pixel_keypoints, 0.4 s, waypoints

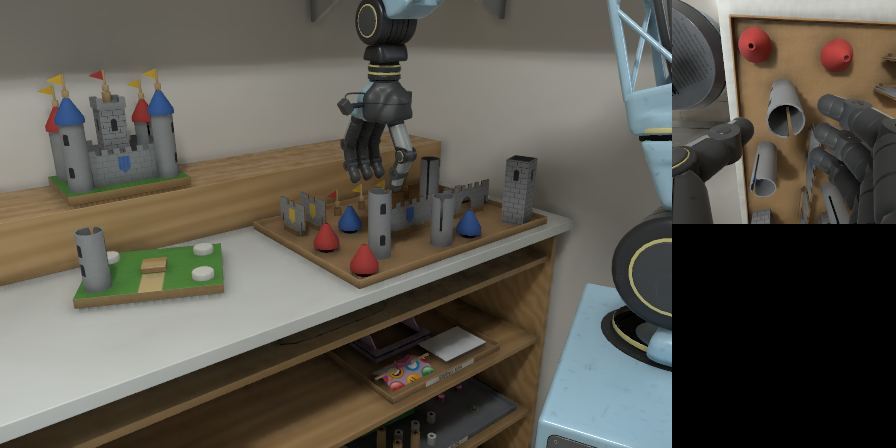R 86 -97 1082, 0 93 36, -58 -30 76, 60, tips 0 -42 176, 30 40 178, 0 41 178, -30 40 178. Camera 455, -2 -94 -34

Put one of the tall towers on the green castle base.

R545363516557462514530446517t500500500i500499500m500499500r500499500
